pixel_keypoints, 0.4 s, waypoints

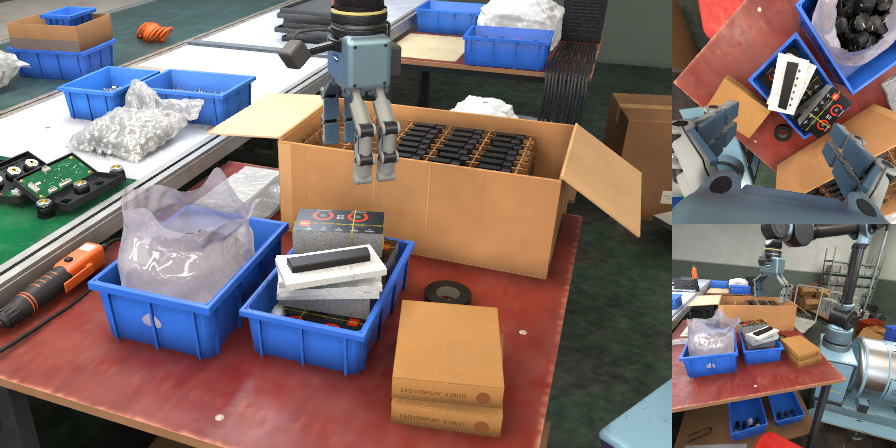R 25 -78 865, 0 89 46, -28 -44 85, 120. Camera 1286, 0 -89 -46

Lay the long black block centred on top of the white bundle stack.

done
